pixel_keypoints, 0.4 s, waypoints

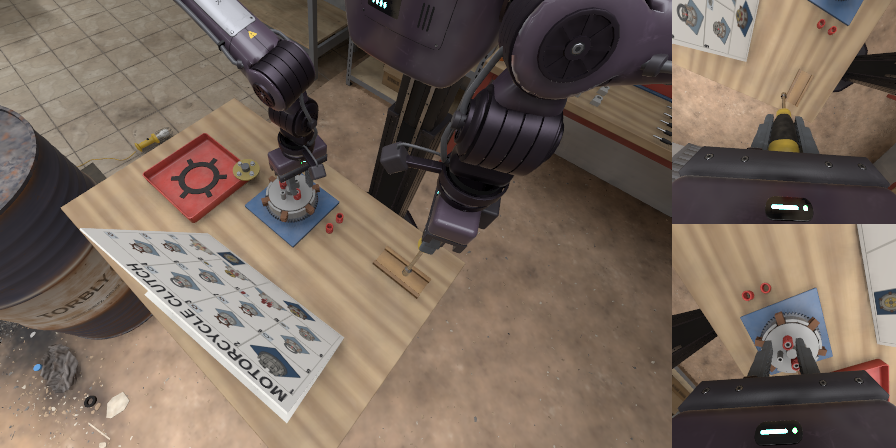R -80 -89 692, -4 48 88, -83 47 -30, 33. L 142 17 448, -3 47 88, 35 -82 45, 29. Base. Camera 1539, 4 -47 -88

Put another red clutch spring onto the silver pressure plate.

R481405477493461468470455494 L626448500595509485592525515 B500500500
